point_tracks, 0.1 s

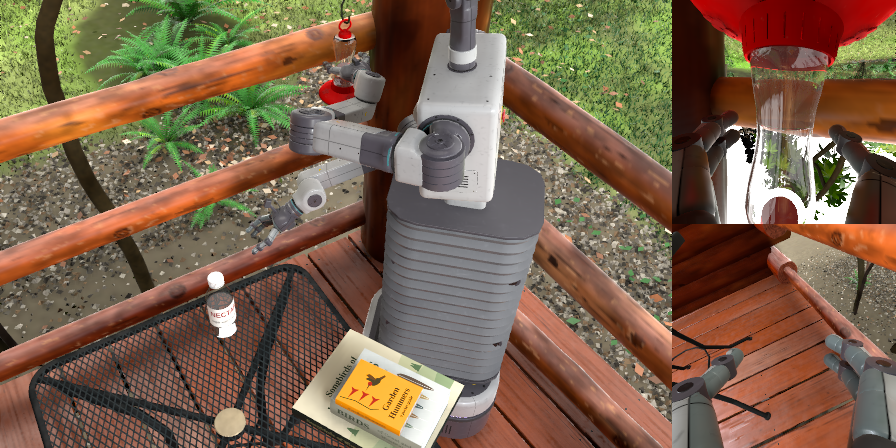R -255 51 2060, -78 60 19, -20 -52 83, 90, tips 0 -54 145, 12 53 147, -12 53 147. L 25 -512 2086, -31 -50 81, -95 22 -23, 100, tips 0 59 145, 12 -58 147, -12 -58 146. Camera 2127, 0 -72 -70
0: (282.6, 216.2, 2.037)
1: (255.0, 249.1, 2.014)
2: (251.6, 229.9, 2.105)
3: (0.000, -0.054, 0.145)
4: (0.012, 0.053, 0.147)
5: (-0.012, 0.053, 0.147)
10: (355.7, 72.5, 1.989)
11: (325.0, 63.7, 2.072)
12: (360.8, 57.5, 2.100)
13: (0.000, 0.059, 0.145)
14: (0.012, -0.058, 0.147)
15: (-0.012, -0.058, 0.146)

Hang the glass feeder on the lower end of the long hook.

0: (282.6, 216.2, 2.037)
1: (255.0, 249.2, 2.014)
2: (251.5, 229.9, 2.105)
4: (0.012, 0.053, 0.146)
5: (-0.012, 0.053, 0.146)
10: (355.7, 72.5, 1.989)
11: (324.9, 63.7, 2.072)
12: (361.0, 57.5, 2.099)
13: (0.000, 0.060, 0.145)
